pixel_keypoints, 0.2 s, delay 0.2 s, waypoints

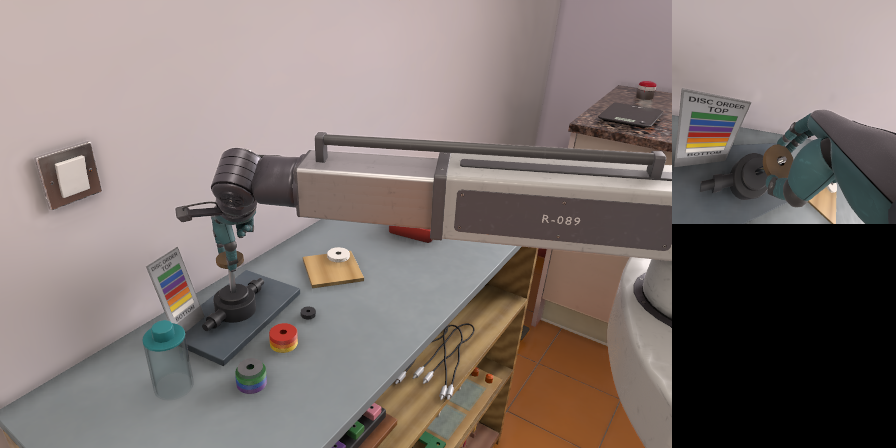R -195 58 1006, 1 87 49, -34 -46 82, 42, tips 15 19 122, 24 76 123, 6 77 123, -8 29 65, -17 31 57. Base. Camera 1535, -1 -87 -48

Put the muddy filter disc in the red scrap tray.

R397411493406511499401493487t500519495i499492499m500487497r500500498l501500501 B500500500
